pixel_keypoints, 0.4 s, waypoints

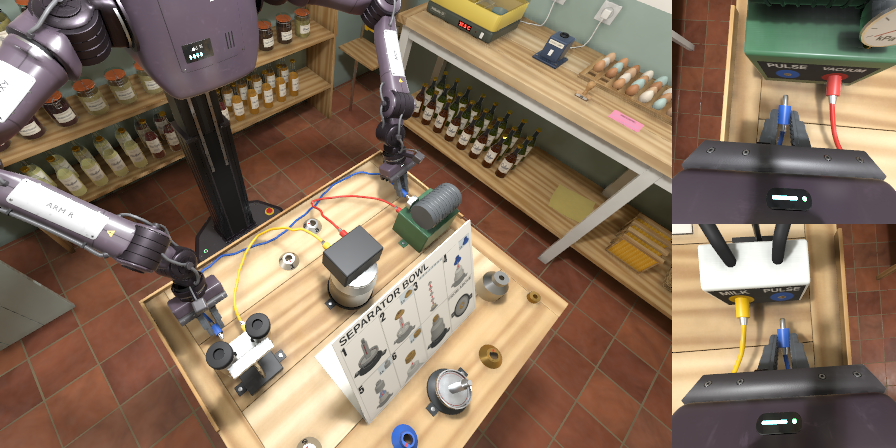R -291 246 795, 18 81 56, -74 49 -46, 16. L 215 -107 1073, 29 73 62, -75 58 -33, 16. Base. Camera 867, 7 -55 -83

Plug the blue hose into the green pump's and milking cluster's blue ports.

R358599500382647495375655504 L564408487568458492572453488 B500500500
